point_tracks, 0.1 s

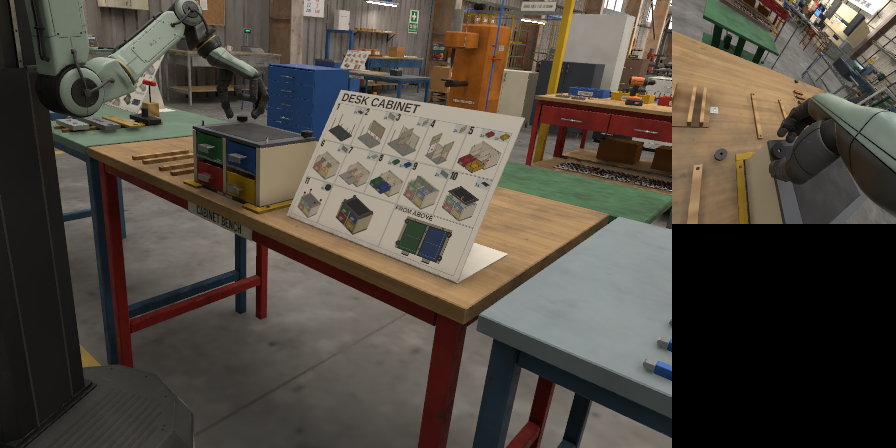R -245 -294 1336, -1 94 35, 98 -5 17, 44, tips 19 24 149, 31 87 150, 8 88 150, -13 48 80. Base. Camera 1233, 6 -94 -34
0: (238.7, 62.6, 1.294)
1: (228.8, 110.8, 1.330)
2: (253.8, 110.4, 1.341)
3: (0.019, 0.024, 0.149)
4: (0.031, 0.087, 0.150)
5: (0.008, 0.088, 0.150)
6: (-0.013, 0.048, 0.080)
base: (0.000, 0.000, 0.000)

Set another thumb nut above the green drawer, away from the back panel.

0: (240.6, 52.8, 1.283)
1: (230.6, 101.7, 1.319)
2: (255.8, 101.4, 1.330)
4: (0.030, 0.088, 0.150)
6: (-0.013, 0.048, 0.079)
